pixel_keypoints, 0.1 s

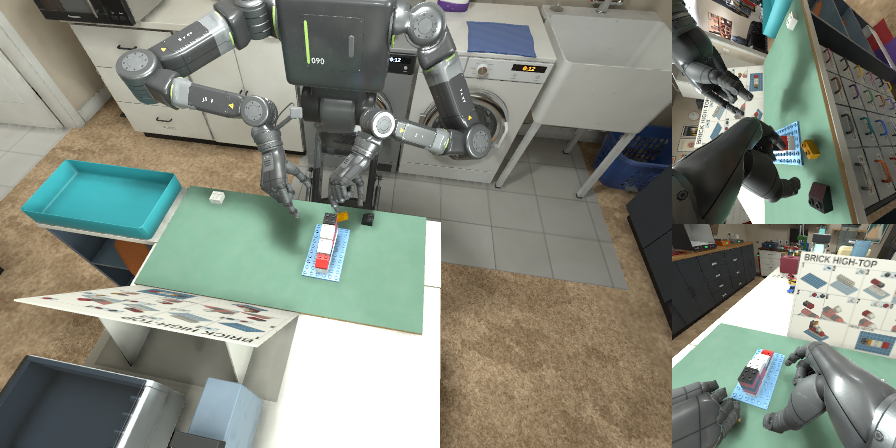R -85 -64 831, 53 57 63, -24 81 -53, 55, tips 15 -1 124, 15 94 125, 6 44 74, -10 40 66, -21 39 60. L 33 -52 901, 18 89 41, 95 -27 18, 31, tips 15 -15 125, 15 -79 125, 6 -43 74, -10 -40 66, -22 -39 60. Base. Camera 781, -1 -58 -81

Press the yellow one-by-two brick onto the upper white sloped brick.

R421407518457440514448470520t500500500i500500500m500500500r500500500l501500499 L497407510515467511495475509t500501500i500501500m500500500r500499499l500500500 B500500500
